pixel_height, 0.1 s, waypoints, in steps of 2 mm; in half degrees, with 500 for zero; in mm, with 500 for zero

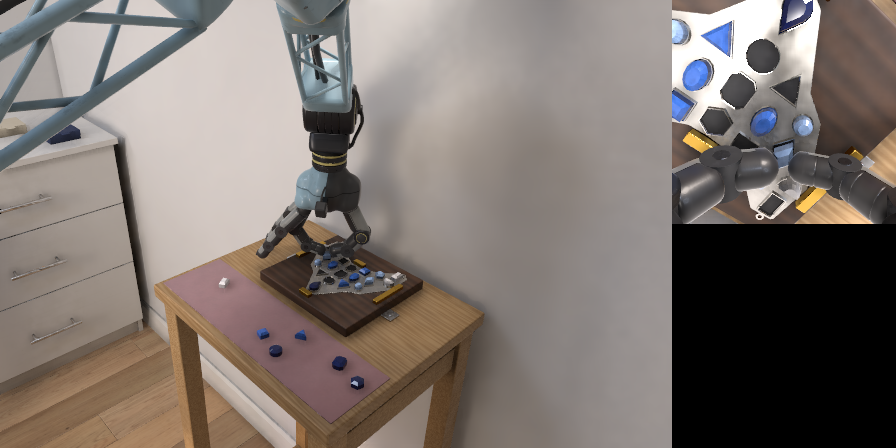R 1 534 865, 0 100 0, -98 0 18, 6, tips 0 -16 158, 30 116 164, 0 13 160, -30 116 164. Camera 1449, 2 48 88, 100 -3 0

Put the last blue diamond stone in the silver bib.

R326253456500500500497t500501499i500500500m500498499r500500500
